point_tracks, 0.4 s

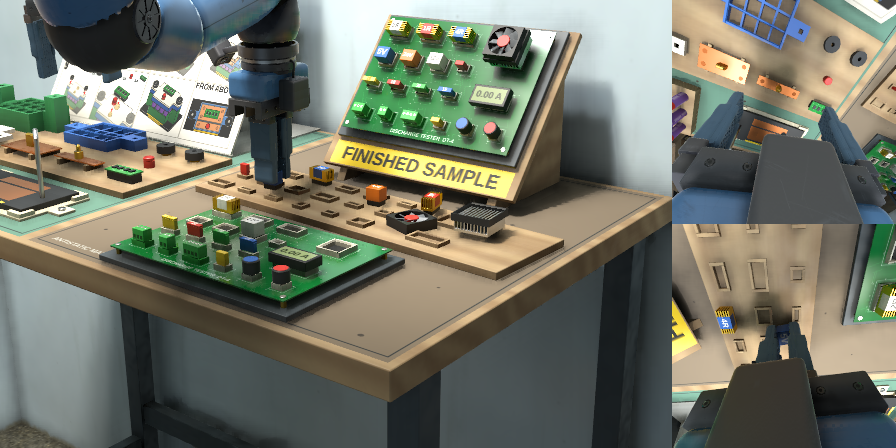R -76 -65 1276, 2 94 33, -56 28 -78, 15. L -332 -200 1382, 7 92 39, 90 11 -43, 94. Base. Camera 1217, -2 -94 -33
0: (267.9, 68.9, 1.236)
1: (280.3, 165.1, 1.290)
2: (262.7, 172.2, 1.262)
10: (61.9, -25.5, 1.335)
11: (113.4, 70.5, 1.358)
12: (43.4, 65.9, 1.406)
base: (0.000, 0.000, 0.000)

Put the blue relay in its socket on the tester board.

0: (260.7, 44.4, 1.215)
1: (268.0, 144.2, 1.264)
2: (261.3, 148.7, 1.246)
10: (61.9, -25.6, 1.335)
11: (113.4, 70.4, 1.357)
12: (43.3, 65.8, 1.406)
